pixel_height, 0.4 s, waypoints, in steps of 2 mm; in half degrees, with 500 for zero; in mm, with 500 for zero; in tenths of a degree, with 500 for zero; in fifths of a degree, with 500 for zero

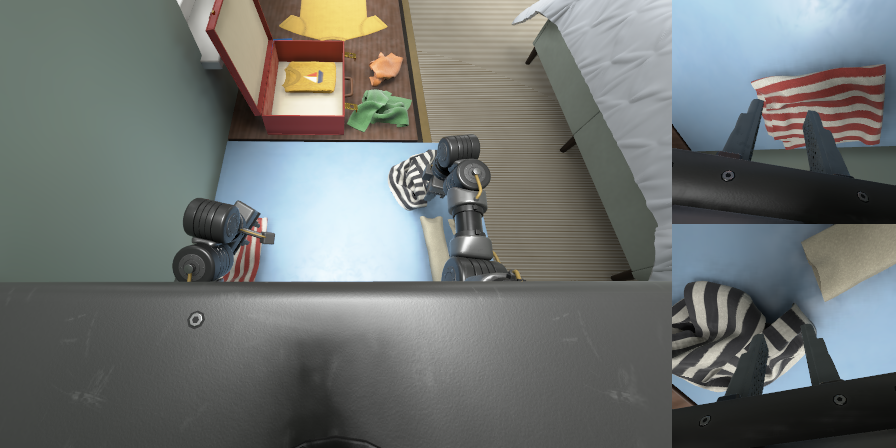R 286 728 432, 0 100 6, -29 6 -96, 33. L -219 647 263, 1 96 28, -51 24 -83, 40. Base. Head 0 66. Camera 1618, 0 91 41, 100 0 0

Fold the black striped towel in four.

R425198429494468499500 L249232485 B500500500
